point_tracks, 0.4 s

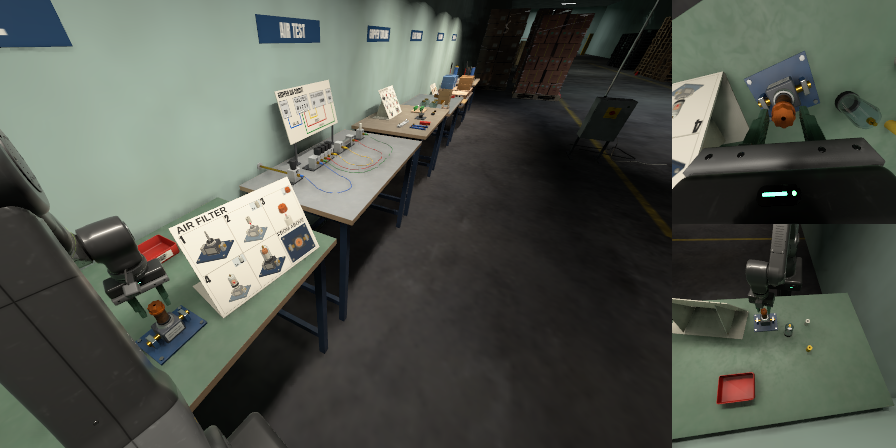R -463 210 656, 0 81 59, -73 40 -55, 44. Base. Camera 677, 0 -81 -58
0: (131.9, 272.4, 0.586)
1: (167.3, 298.2, 0.674)
2: (139.4, 312.5, 0.639)
base: (0.000, 0.000, 0.000)

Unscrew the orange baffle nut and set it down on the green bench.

0: (132.1, 272.2, 0.587)
1: (165.1, 306.6, 0.653)
2: (142.7, 303.6, 0.661)
